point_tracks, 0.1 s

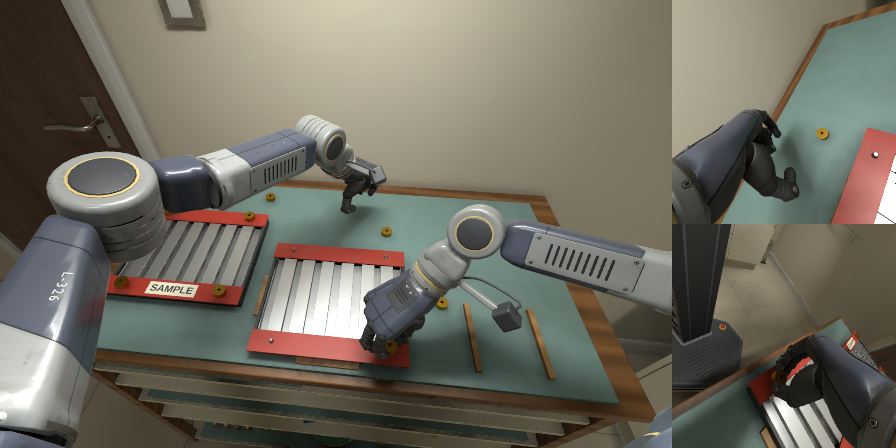R 87 196 532, 0 69 72, -91 30 -29, 16, tips 15 29 124, 24 60 125, 7 61 126, -10 43 56, -22 42 51. L 57 -47 731, 0 70 72, -65 55 -53, 33, tips 16 -13 109, 15 -80 110, 6 -44 74, -10 -40 66, -21 -39 60. Base. Camera 1455, 0 -69 -72
0: (398.7, 305.5, 0.446)
1: (398.0, 338.7, 0.538)
2: (378.8, 347.8, 0.527)
3: (0.015, 0.029, 0.124)
4: (0.024, 0.060, 0.125)
5: (0.007, 0.061, 0.126)
6: (-0.010, 0.043, 0.056)
7: (-0.022, 0.042, 0.051)
10: (364.1, 157.2, 0.645)
11: (353.2, 208.4, 0.717)
12: (367.6, 196.2, 0.745)
13: (0.016, -0.013, 0.109)
14: (0.015, -0.080, 0.110)
15: (0.006, -0.044, 0.074)
16: (-0.010, -0.040, 0.066)
17: (-0.021, -0.039, 0.060)
base: (0.000, 0.000, 0.000)

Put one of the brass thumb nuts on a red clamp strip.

0: (396.9, 310.0, 0.453)
1: (392.7, 343.7, 0.543)
2: (381.6, 349.0, 0.536)
3: (0.016, 0.045, 0.119)
4: (0.022, 0.053, 0.123)
5: (0.006, 0.052, 0.122)
7: (-0.021, 0.042, 0.050)
10: (364.0, 157.2, 0.645)
11: (353.1, 208.5, 0.717)
12: (367.6, 196.1, 0.746)
14: (0.016, -0.080, 0.110)
17: (-0.022, -0.039, 0.060)
